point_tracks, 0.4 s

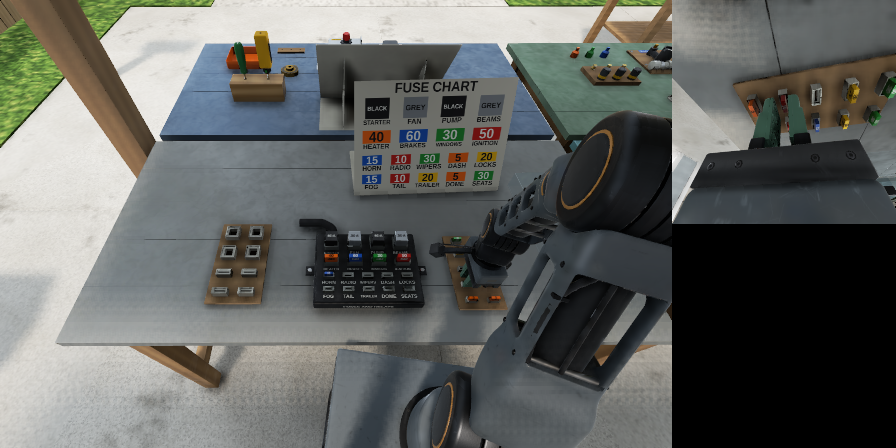R 307 123 728, 1 59 81, 0 -81 59, 14. Base. Head 8 54. Camera 703, 0 -59 -81
0: (490.9, 249.9, 0.631)
1: (472.3, 284.1, 0.718)
2: (468.6, 270.6, 0.738)
base: (0.000, 0.000, 0.000)
head: (0.139, 0.939)

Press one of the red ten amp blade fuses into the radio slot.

0: (488.7, 252.6, 0.640)
1: (470.6, 286.0, 0.727)
2: (467.0, 272.6, 0.747)
head: (0.137, 0.939)
